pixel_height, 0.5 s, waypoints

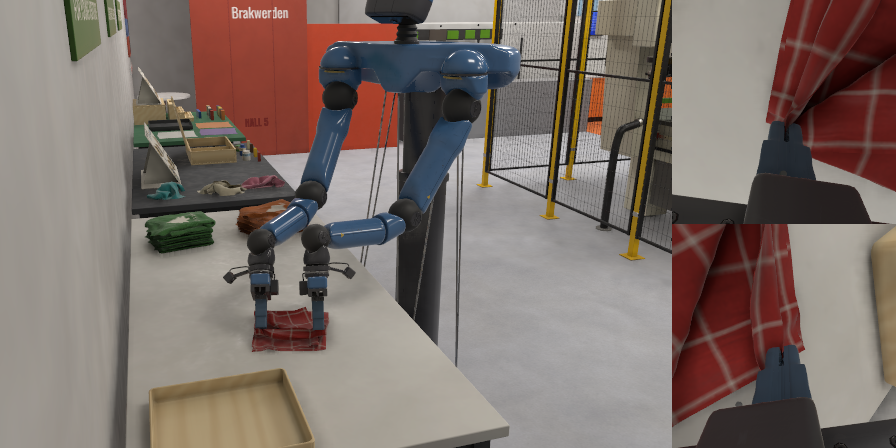R -196 753 1469, 4 78 -63, 5 -63 -78, 2. L -47 748 1452, 3 91 -40, -5 40 91, 2. Base. Camera 800, 0 31 95, 100 0 0

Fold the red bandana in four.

R260326040500500500502 L318330039516500501499 B500500500
